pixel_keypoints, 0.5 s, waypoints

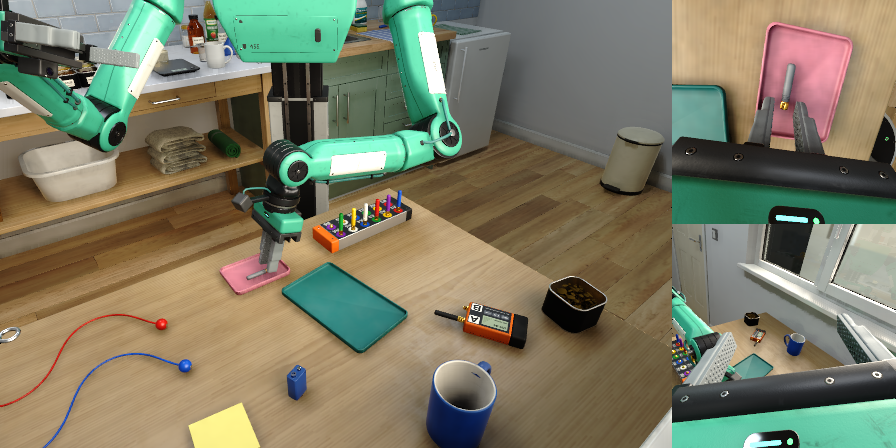R -309 -230 588, 97 18 -14, -17 15 -97, 110. L -134 76 885, -23 89 39, -58 -45 68, 21. Camera 1372, 1 -84 -54

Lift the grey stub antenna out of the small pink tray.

R189224500297255500230222500 L442481506426554505436570505
